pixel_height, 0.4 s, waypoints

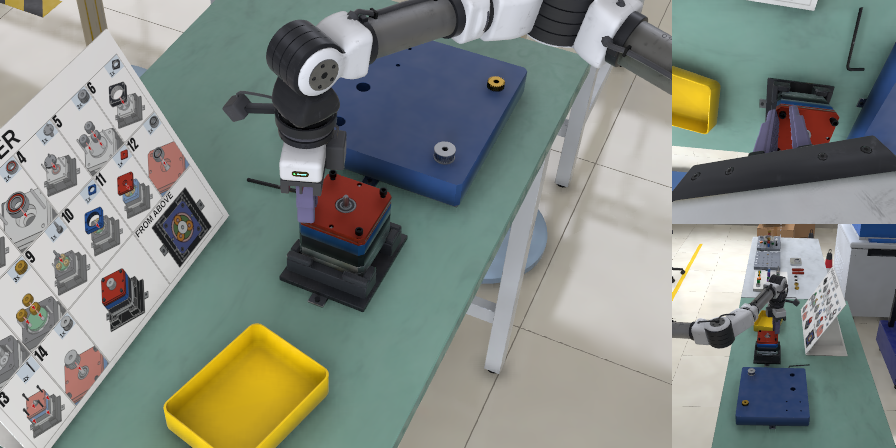R -29 909 873, 0 100 -1, 10 1 99, 17. Camera 1024, 0 73 68, 100 -1 0

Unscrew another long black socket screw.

R306205116500603500500
